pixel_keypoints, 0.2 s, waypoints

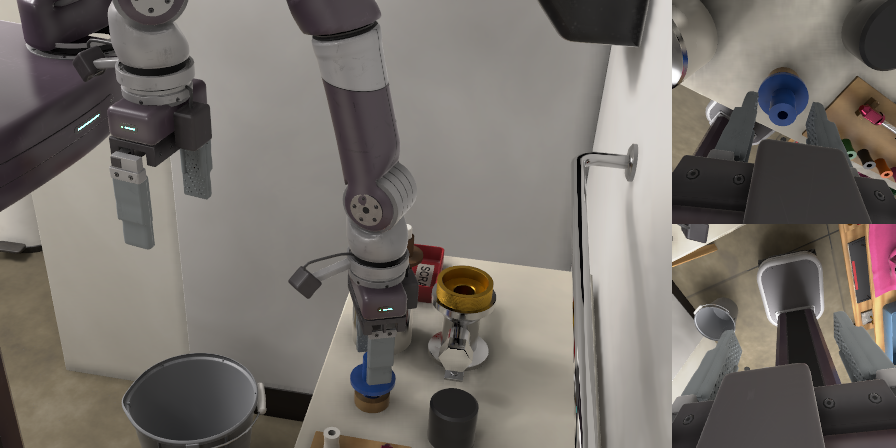R -164 -15 863, -1 85 52, -40 47 -78, 94. L 45 160 1053, -1 85 52, 17 51 -84, 50. Camera 758, 1 -85 -52

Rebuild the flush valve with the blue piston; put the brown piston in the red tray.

R322307500 L539586506543736505530680505
